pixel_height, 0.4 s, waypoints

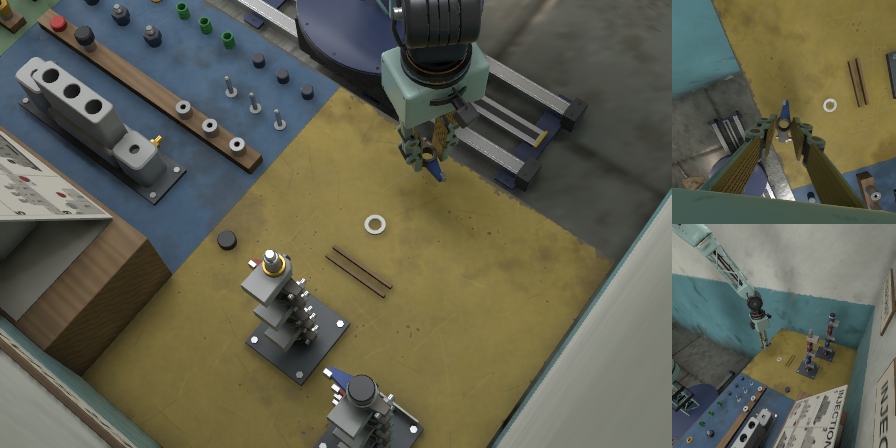R 75 1132 616, 0 100 -1, -92 0 -40, 30. Camera 1223, -5 91 40, 100 6 0

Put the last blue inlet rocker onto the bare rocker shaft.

R408155142501552500492
